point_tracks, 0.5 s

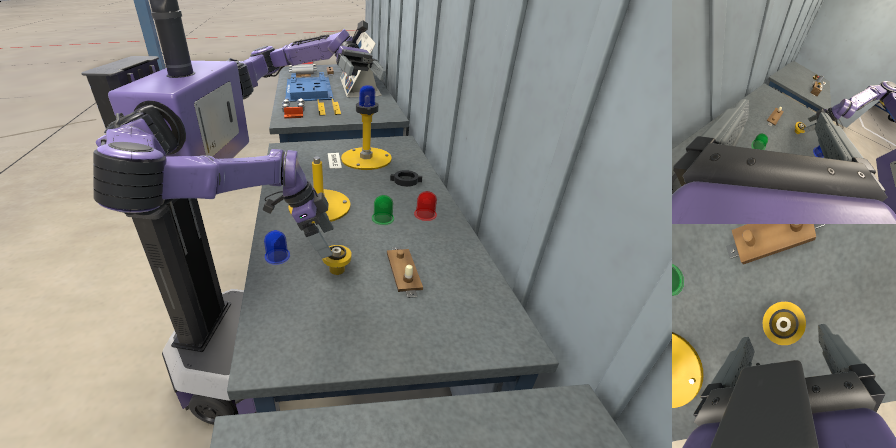R -24 36 950, 43 75 50, -2 56 -83, 94. L 87 -442 1135, 32 68 -66, -91 4 -41, 94. Base. Camera 1418, -3 -83 -56
0: (301.7, 199.3, 0.890)
1: (325.8, 224.8, 0.997)
2: (324.0, 252.5, 0.903)
10: (350.5, 54.7, 1.214)
11: (347.2, 68.5, 1.111)
12: (381.8, 73.3, 1.158)
base: (0.000, 0.000, 0.000)

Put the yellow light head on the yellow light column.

0: (314.3, 219.6, 0.921)
1: (336.4, 242.2, 1.028)
2: (335.7, 270.8, 0.933)
10: (350.7, 54.7, 1.214)
11: (347.5, 68.5, 1.112)
12: (382.1, 73.3, 1.158)
